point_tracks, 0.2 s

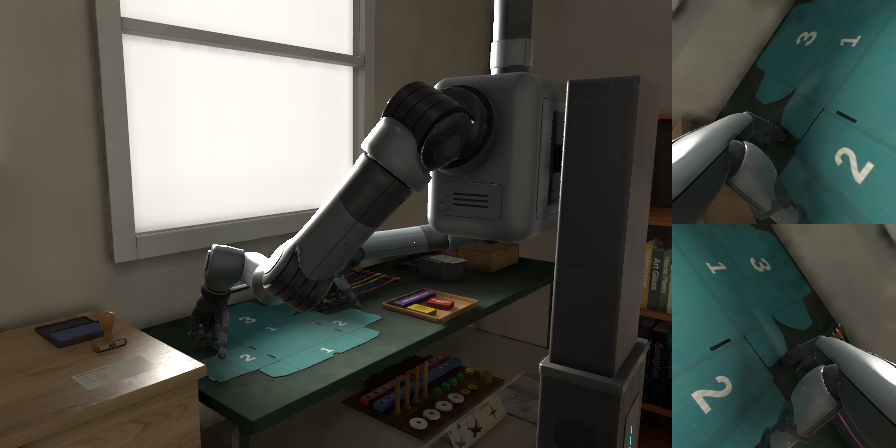R 10 234 1487, 24 95 18, -85 11 52, 71, tips 17 -13 122, 29 105 123, 6 44 75, -13 40 67. L -279 284 1181, 0 100 -9, 54 -7 -84, 71, tips 17 13 122, 29 -106 123, 6 -43 75, -13 -40 67. Base. Camera 1296, 0 -99 -16
0: (328.4, 265.5, 1.466)
1: (352.2, 304.5, 1.464)
2: (325.1, 305.5, 1.511)
3: (0.017, -0.013, 0.122)
4: (0.029, 0.105, 0.123)
5: (0.006, 0.044, 0.075)
6: (-0.013, 0.040, 0.067)
10: (212.9, 295.1, 1.192)
11: (218.7, 351.1, 1.143)
12: (205.2, 346.0, 1.219)
13: (0.017, 0.013, 0.122)
14: (0.029, -0.106, 0.123)
15: (0.006, -0.043, 0.075)
16: (-0.013, -0.040, 0.067)
base: (0.000, 0.000, 0.000)

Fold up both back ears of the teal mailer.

0: (328.1, 266.8, 1.466)
1: (352.2, 305.6, 1.464)
2: (325.3, 306.9, 1.511)
5: (0.006, 0.043, 0.075)
10: (212.6, 296.0, 1.192)
11: (218.6, 351.9, 1.143)
12: (205.0, 347.0, 1.219)
14: (0.029, -0.105, 0.123)
